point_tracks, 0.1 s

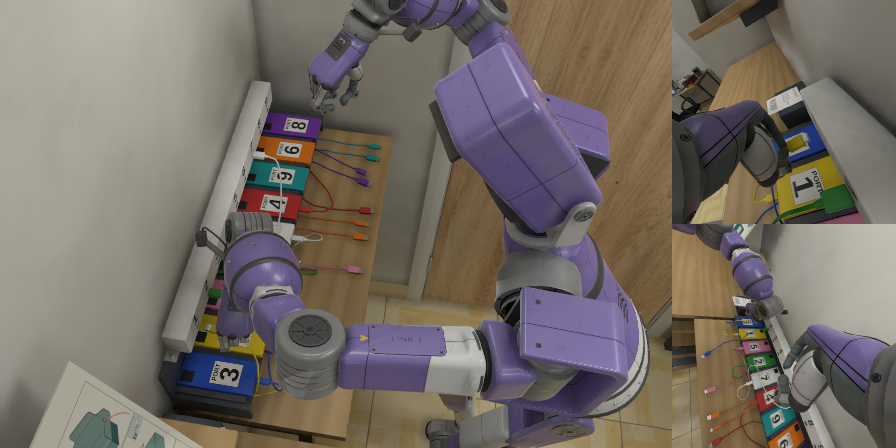R 1 -208 1146, 0 58 82, -81 48 -33, 4, tips 18 33 107, 18 61 108, 6 44 74, -10 40 66. L -195 205 1181, -14 55 82, 6 -82 57, 0, tips 17 -38 107, 19 -52 109, 6 -45 63, -10 -43 56. Base. Camera 2078, 0 -58 -82
0: (335.4, 53.4, 1.048)
1: (341.2, 103.8, 1.150)
2: (330.1, 109.5, 1.142)
3: (0.018, 0.033, 0.107)
4: (0.018, 0.061, 0.108)
5: (0.006, 0.044, 0.074)
6: (-0.010, 0.040, 0.066)
10: (229.4, 305.1, 1.082)
11: (229.6, 329.5, 1.186)
12: (228.0, 339.5, 1.175)
13: (0.017, -0.038, 0.107)
14: (0.019, -0.052, 0.109)
15: (0.006, -0.045, 0.063)
16: (-0.010, -0.043, 0.056)
base: (0.000, 0.000, 0.000)

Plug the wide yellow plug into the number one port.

0: (335.3, 53.4, 1.048)
1: (341.1, 103.8, 1.150)
2: (330.0, 109.5, 1.142)
3: (0.017, 0.033, 0.107)
4: (0.018, 0.062, 0.107)
5: (0.006, 0.043, 0.074)
10: (228.4, 305.6, 1.082)
11: (228.8, 329.4, 1.186)
12: (227.2, 339.4, 1.175)
13: (0.018, -0.045, 0.103)
14: (0.020, -0.045, 0.104)
